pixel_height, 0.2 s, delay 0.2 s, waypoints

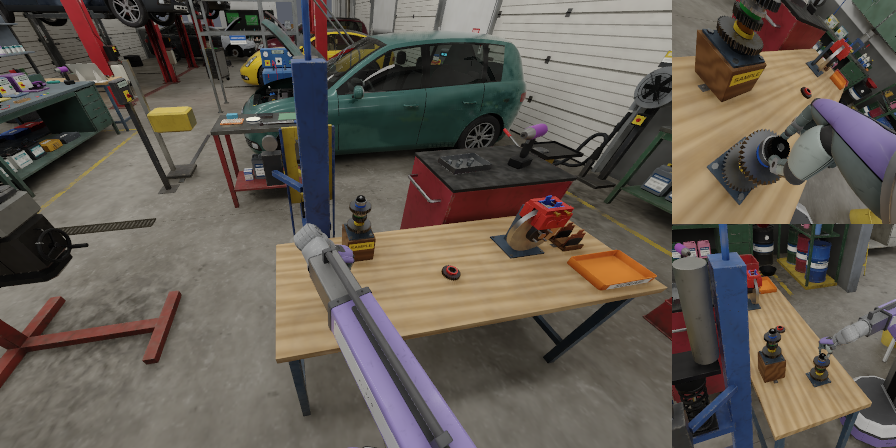R 16 678 590, -1 100 1, 90 0 45, 9, tips 16 26 122, 15 69 123, 7 33 70, -8 29 64, -17 31 56. Camera 861, 0 63 78, 100 0 0

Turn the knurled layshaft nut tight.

R339267184499534499502t499499500i501501500m500500501r500500500l501500501
